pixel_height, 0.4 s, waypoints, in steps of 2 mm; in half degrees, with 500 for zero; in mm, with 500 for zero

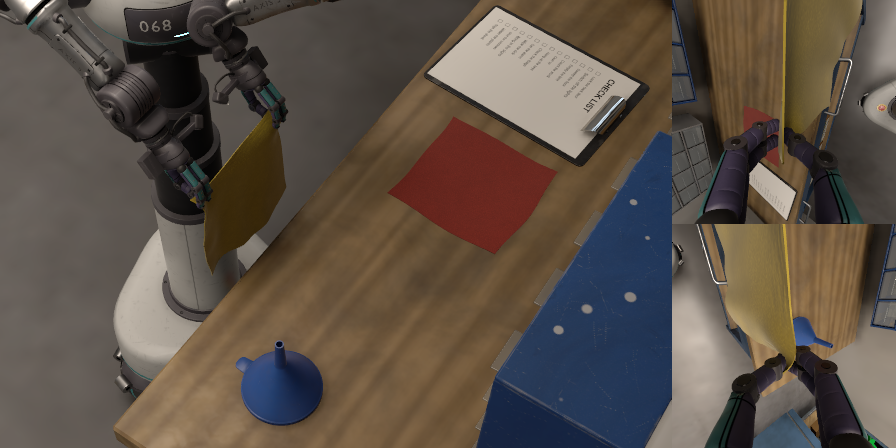R -172 1208 911, 48 82 -32, 68 -57 -46, 0, tips 0 0 96, 8 4 98, -8 5 98. L -77 1208 1052, 47 82 -32, -68 57 46, 0, tips 0 2 97, 8 -7 98, -8 -7 98. Camera 2312, 1 81 58, 100 -1 0

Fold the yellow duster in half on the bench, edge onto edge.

R202204547500500500500t500515491i500486493m500486493 L276124547500500500500t500484490i500514493m500514493
